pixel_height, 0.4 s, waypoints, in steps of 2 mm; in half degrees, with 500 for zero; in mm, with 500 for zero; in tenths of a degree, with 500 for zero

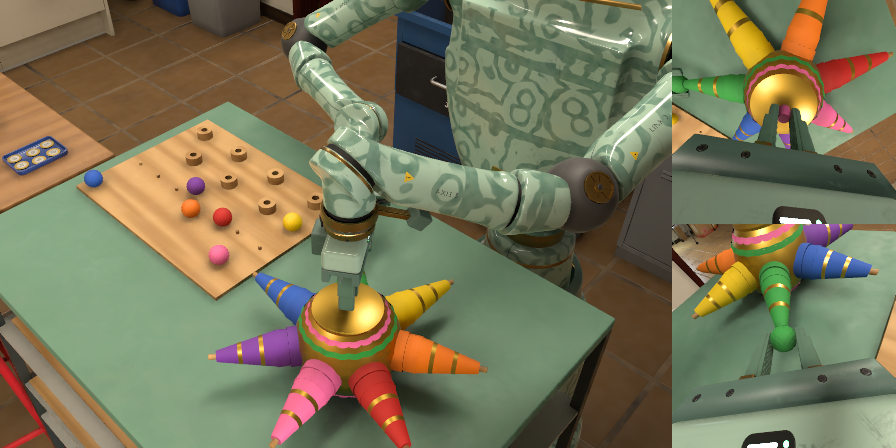R 19 779 851, -7 53 -84, -100 -1 8, 31. L 6 687 651, -1 100 -1, -20 -1 -98, 16. Base. Camera 1700, -1 65 76, 100 2 0

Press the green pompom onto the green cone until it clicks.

R353247461500500500469 L348297502501500499484 B500500500
